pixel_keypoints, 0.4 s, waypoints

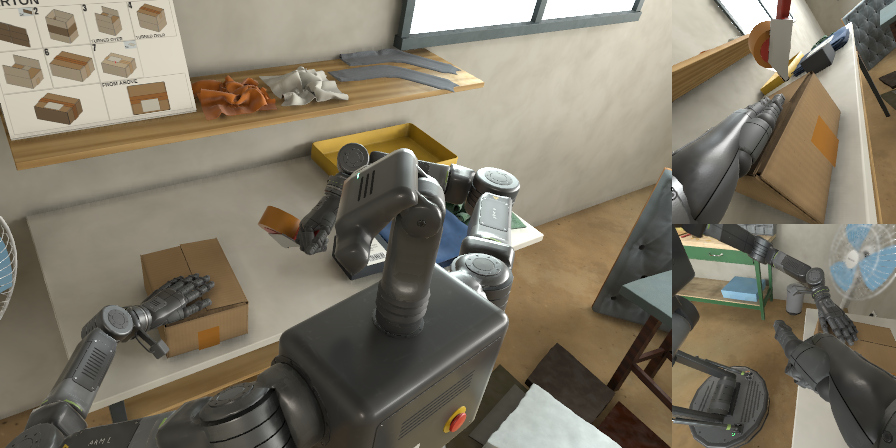R -20 78 1192, 17 98 13, -91 21 -36, 0, tips 65 95 79, 22 46 74, 5 44 72, -12 46 74, -29 55 83. L -335 219 1248, 13 51 85, -50 77 -39, 31, tips 56 -104 74, 27 -145 95, 5 -154 101, -18 -146 96, -40 -123 85. Base. Camera 1805, 10 -80 -60

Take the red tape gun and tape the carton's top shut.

R472441505479526488469526488t499501500i500499497m500500496r500500498l500498498 L328615501343661502355636500t501501501i500501501m499504504r500502502l500500500 B500500500
